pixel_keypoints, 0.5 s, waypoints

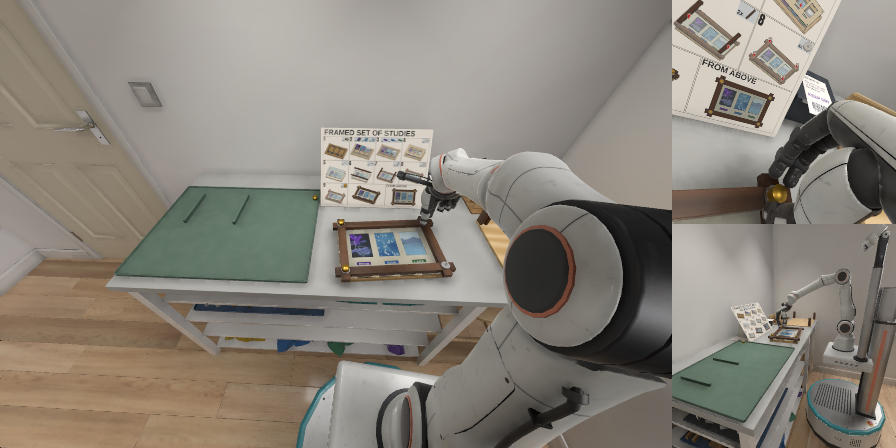R 315 -28 789, 1 71 70, 49 -61 62, 26, tips 21 43 177, 34 90 178, 10 90 178, -14 57 94, -30 55 84. Base. Camera 609, 0 -71 -71

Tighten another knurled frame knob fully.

R598445500586492505588482497t501506500i500494500m499495500r500500500l500500499 B500500500
